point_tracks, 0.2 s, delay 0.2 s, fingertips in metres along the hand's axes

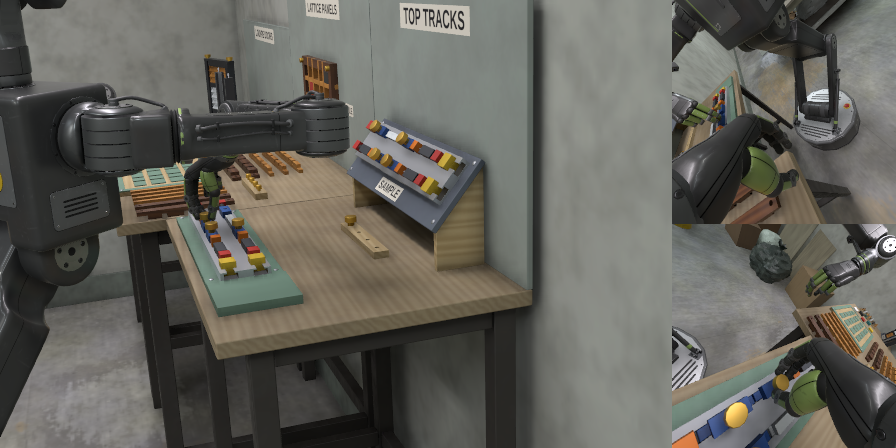R -261 -21 1744, 7 96 28, -77 -13 63, 16, tips 15 32 124, 24 63 125, 6 64 125, -10 40 61, -21 40 55. L -529 -70 1968, 6 96 28, -20 -26 94, 30, tips 15 -24 124, 24 -69 125, 6 -70 125, -10 -40 66, -21 -39 60. Base. Camera 516, -6 -96 -28
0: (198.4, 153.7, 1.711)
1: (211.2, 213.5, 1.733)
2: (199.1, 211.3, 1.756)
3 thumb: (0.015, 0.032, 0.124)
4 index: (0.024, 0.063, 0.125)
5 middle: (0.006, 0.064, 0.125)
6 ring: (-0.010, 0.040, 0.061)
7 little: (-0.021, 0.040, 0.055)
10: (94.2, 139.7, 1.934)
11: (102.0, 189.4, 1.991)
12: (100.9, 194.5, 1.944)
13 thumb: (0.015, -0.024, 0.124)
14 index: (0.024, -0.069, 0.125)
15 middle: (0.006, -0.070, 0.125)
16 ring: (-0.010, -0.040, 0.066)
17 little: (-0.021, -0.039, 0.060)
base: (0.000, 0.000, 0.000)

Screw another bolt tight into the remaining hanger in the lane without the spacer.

0: (198.6, 153.7, 1.712)
1: (205.8, 213.7, 1.734)
2: (204.3, 211.1, 1.755)
3 thumb: (0.016, 0.045, 0.120)
4 index: (0.022, 0.057, 0.123)
5 middle: (0.005, 0.058, 0.123)
6 ring: (-0.010, 0.041, 0.057)
7 little: (-0.021, 0.041, 0.052)
10: (94.3, 139.8, 1.935)
11: (102.1, 189.5, 1.992)
12: (100.9, 194.6, 1.944)
